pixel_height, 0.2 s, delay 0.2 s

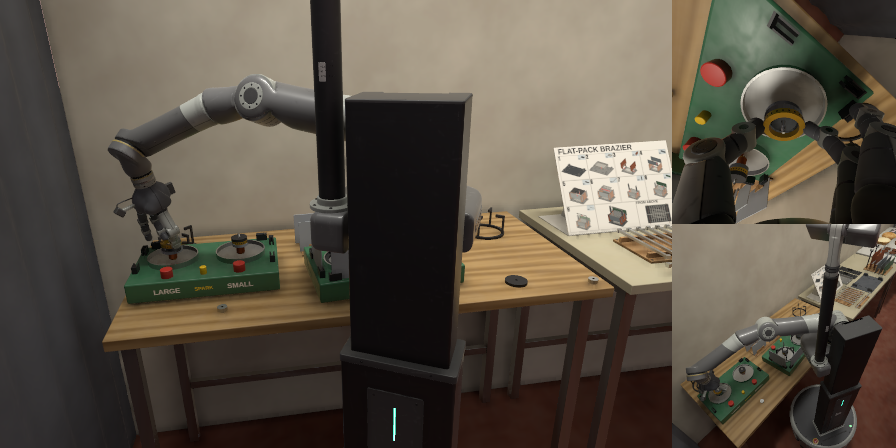R -484 532 1298, 17 97 15, -64 0 77, 51, tips 0 -38 176, 30 94 176, 0 36 178, -30 103 173. Base. Camera 656, -1 36 93, 100 3 0

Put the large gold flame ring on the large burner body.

R169241119505500495485t500513497i500500500m500478495r500505497 B500500500
